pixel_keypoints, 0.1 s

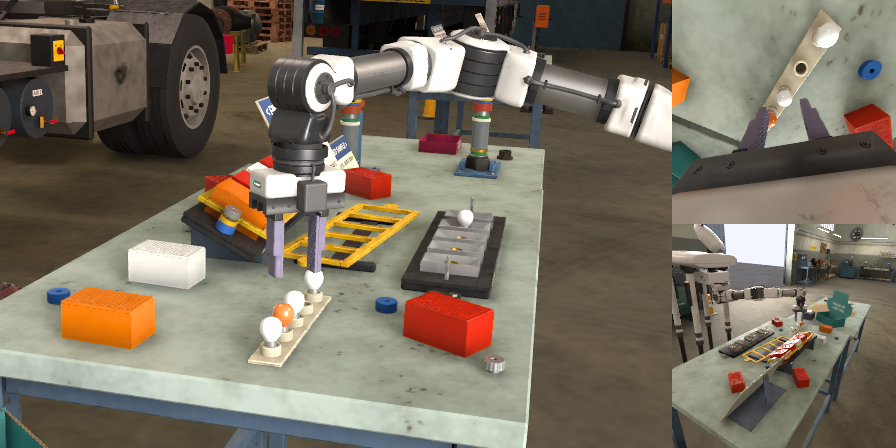R -51 51 1150, -5 97 24, 85 -9 52, 44. Base. Camera 427, 4 -97 -25

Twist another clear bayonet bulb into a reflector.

R463427502 B500500500
